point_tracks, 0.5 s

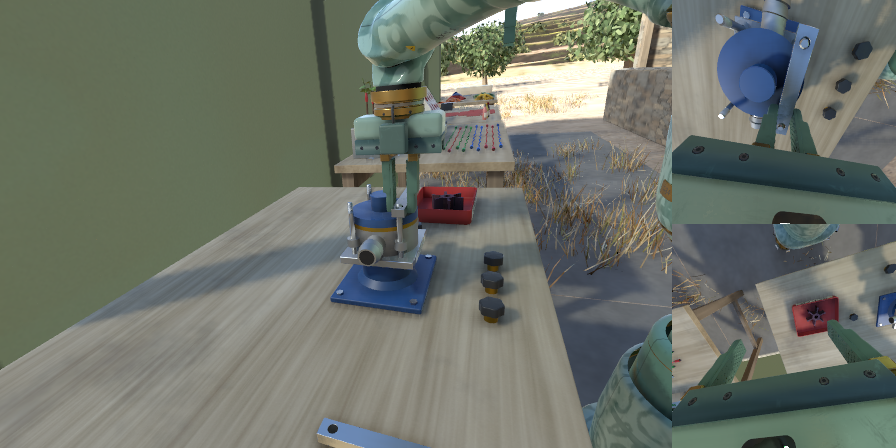R 381 -408 771, 11 93 36, -41 37 -84, 110. L 93 -30 496, 10 93 36, 93 5 -37, 18. Base. Camera 309, -11 -93 -36
0: (512.2, -26.6, 0.728)
1: (507.9, 39.8, 0.826)
2: (508.4, 35.6, 0.717)
10: (398.0, 113.6, 0.452)
11: (414.2, 202.1, 0.489)
12: (387.7, 201.4, 0.503)
base: (0.000, 0.000, 0.000)

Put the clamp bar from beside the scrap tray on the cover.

0: (512.5, -26.7, 0.728)
1: (508.2, 39.7, 0.826)
2: (508.6, 35.5, 0.717)
10: (394.2, 115.4, 0.450)
11: (405.2, 203.7, 0.491)
12: (391.1, 203.4, 0.498)
base: (0.000, 0.000, -0.001)
